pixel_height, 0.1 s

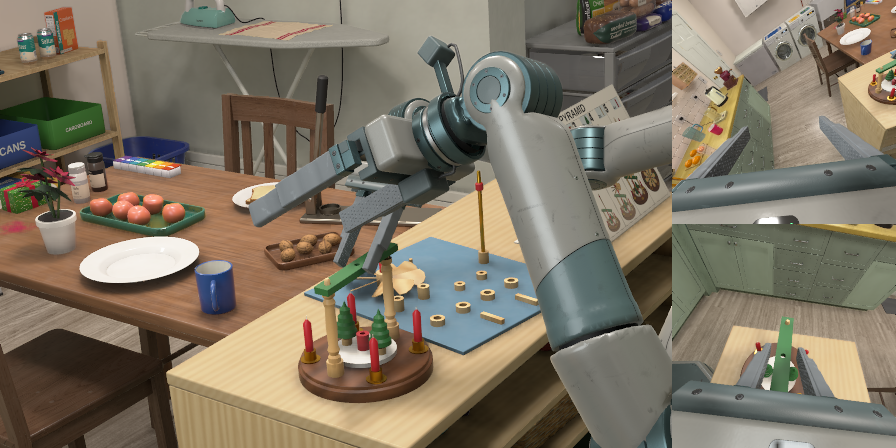R -26 681 1666, -43 71 -55, -79 0 62, 48. L -60 385 1077, -76 52 40, 61 36 70, 128. Base. Camera 876, -3 35 94, 100 9 0

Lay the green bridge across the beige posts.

R356260195 L309214491500500500500 B500500500
